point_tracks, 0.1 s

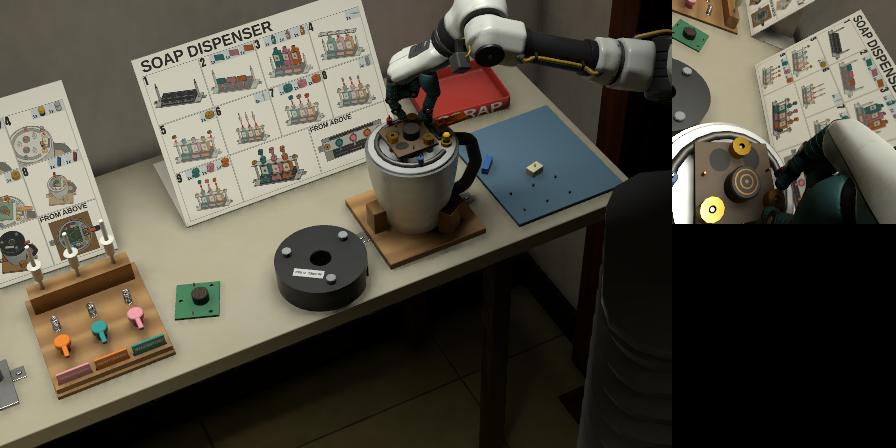R 123 -179 1807, 7 71 70, -98 -8 18, 7, tips 16 31 124, 16 63 125, 7 43 64, -9 41 58, -22 41 52. Base. Camera 2150, -7 -71 -70
0: (409.6, 51.3, 1.723)
1: (419.6, 112.8, 1.805)
2: (402.9, 111.6, 1.810)
3: (0.016, 0.031, 0.124)
4: (0.016, 0.063, 0.125)
5: (0.007, 0.043, 0.064)
6: (-0.009, 0.041, 0.058)
7: (-0.022, 0.041, 0.052)
base: (0.000, 0.000, 0.000)

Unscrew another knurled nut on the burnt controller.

0: (408.5, 52.6, 1.725)
1: (416.5, 115.8, 1.803)
2: (404.6, 110.7, 1.814)
3: (0.015, 0.035, 0.125)
4: (0.016, 0.061, 0.125)
5: (0.007, 0.043, 0.074)
6: (-0.010, 0.040, 0.066)
7: (-0.021, 0.039, 0.059)
base: (0.000, 0.000, -0.001)
